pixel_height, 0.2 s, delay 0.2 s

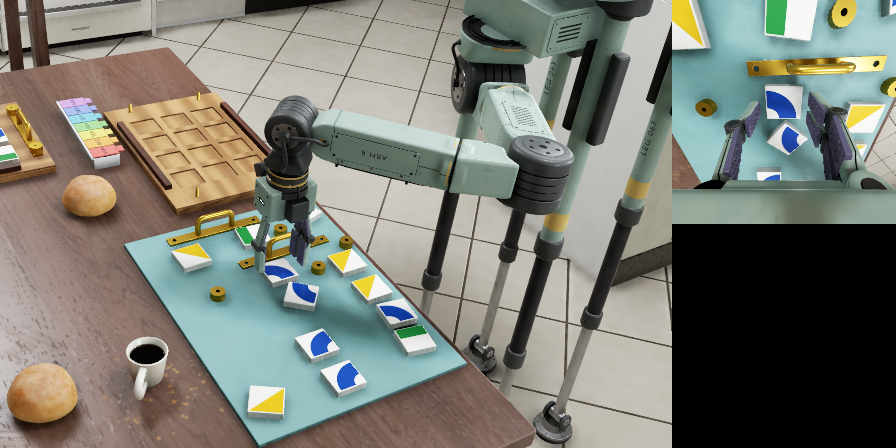R 12 936 1188, 0 100 0, 85 0 52, 60. Base. Camera 986, 7 59 81, 99 -11 0

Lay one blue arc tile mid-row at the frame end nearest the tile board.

R278263032 B500500500
